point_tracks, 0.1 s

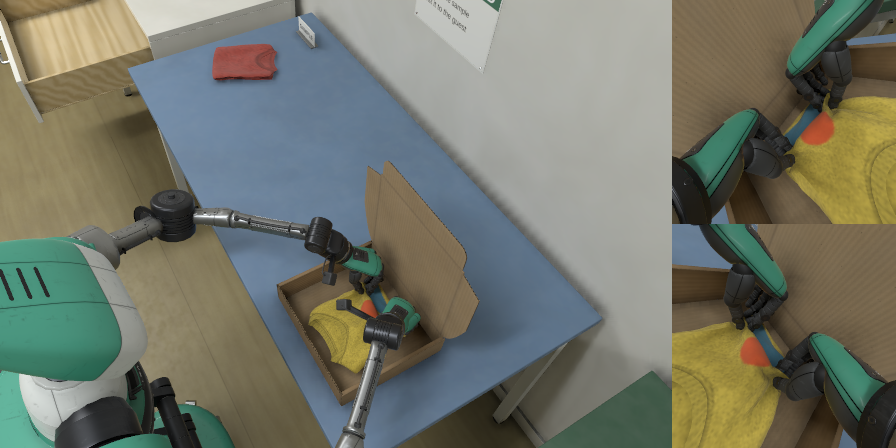R 123 235 1281, -6 53 85, 54 -70 47, 2, tips 16 35 125, 22 52 126, 4 53 125, -12 48 122, -28 49 109. L 76 160 1336, 5 67 74, -100 7 1, 1, tips 15 -33 125, 20 -50 125, 3 -49 125, -13 -47 122, -27 -49 109. Base. Camera 1194, 1 -60 -80
0: (395.9, 303.1, 1.179)
1: (385.7, 327.7, 1.276)
2: (390.4, 320.3, 1.286)
3: (0.016, 0.035, 0.125)
4: (0.022, 0.052, 0.126)
5: (0.004, 0.053, 0.125)
6: (-0.012, 0.048, 0.122)
7: (-0.028, 0.049, 0.109)
10: (366.0, 257.8, 1.248)
11: (362.1, 289.0, 1.336)
12: (370.6, 288.4, 1.336)
13: (0.015, -0.033, 0.125)
14: (0.020, -0.050, 0.125)
15: (0.003, -0.049, 0.125)
16: (-0.013, -0.047, 0.122)
17: (-0.027, -0.049, 0.109)
base: (0.000, 0.000, 0.000)

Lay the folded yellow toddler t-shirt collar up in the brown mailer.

0: (396.0, 303.5, 1.179)
1: (385.9, 327.8, 1.276)
2: (390.2, 321.0, 1.286)
3: (0.017, 0.050, 0.119)
4: (0.020, 0.043, 0.123)
5: (0.004, 0.051, 0.124)
6: (-0.013, 0.051, 0.122)
7: (-0.029, 0.053, 0.110)
10: (366.0, 258.0, 1.248)
11: (362.3, 289.1, 1.337)
12: (370.5, 288.5, 1.336)
13: (0.017, -0.048, 0.120)
14: (0.020, -0.042, 0.122)
15: (0.004, -0.048, 0.124)
16: (-0.013, -0.051, 0.122)
17: (-0.029, -0.053, 0.110)
